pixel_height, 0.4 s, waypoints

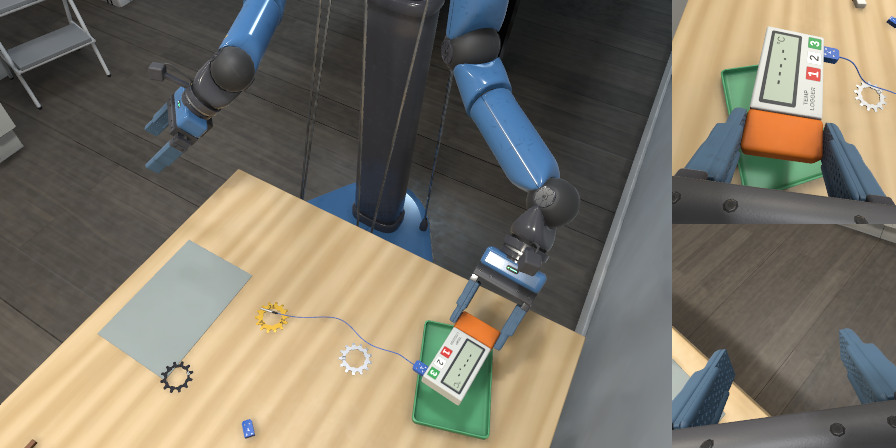R -340 666 694, -74 64 -18, -24 0 97, 94. L 230 722 347, -45 66 -60, -80 -1 59, 66. Base. Camera 820, 1 79 61, 100 -1 0

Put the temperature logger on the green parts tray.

R154145154 L464325079499458501490 B500500500
